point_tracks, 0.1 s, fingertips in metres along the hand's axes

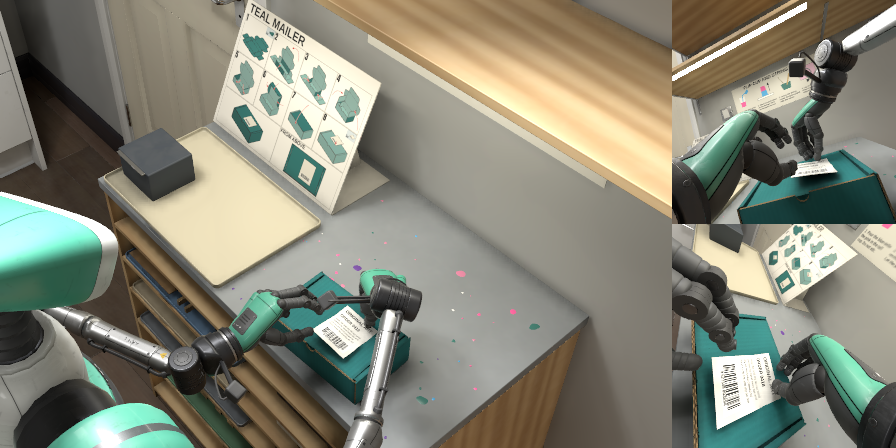R 57 159 1527, -6 64 77, -5 -77 64, 14, tips 17 33 124, 21 62 125, 4 62 126, -13 63 122, -28 65 109. L -43 159 1459, 77 10 63, -30 93 22, 26, tips 16 -25 124, 24 -66 125, 6 -67 125, -10 -40 66, -21 -39 59. Base. Camera 2083, 1 -71 -70
0: (374.3, 272.8, 1.435)
1: (368.3, 322.0, 1.516)
2: (366.8, 305.7, 1.537)
3 thumb: (0.017, 0.033, 0.124)
4 index: (0.021, 0.062, 0.125)
5 middle: (0.004, 0.062, 0.126)
6 ring: (-0.013, 0.063, 0.122)
7 little: (-0.028, 0.065, 0.109)
10: (249.4, 315.7, 1.383)
11: (305.1, 330.6, 1.464)
12: (313.4, 305.6, 1.453)
13 thumb: (0.016, -0.025, 0.124)
14 index: (0.024, -0.066, 0.125)
15 middle: (0.006, -0.067, 0.125)
16 ring: (-0.010, -0.040, 0.066)
17 little: (-0.021, -0.039, 0.059)
base: (0.000, 0.000, 0.000)

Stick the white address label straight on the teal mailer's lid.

0: (375.3, 275.0, 1.439)
1: (369.3, 324.6, 1.519)
2: (367.6, 307.1, 1.543)
3 thumb: (0.012, 0.030, 0.125)
10: (242.2, 287.4, 1.397)
11: (288.9, 318.4, 1.483)
12: (308.2, 281.8, 1.468)
13 thumb: (0.015, -0.012, 0.124)
14 index: (0.024, -0.081, 0.126)
15 middle: (0.007, -0.080, 0.125)
16 ring: (-0.010, -0.041, 0.066)
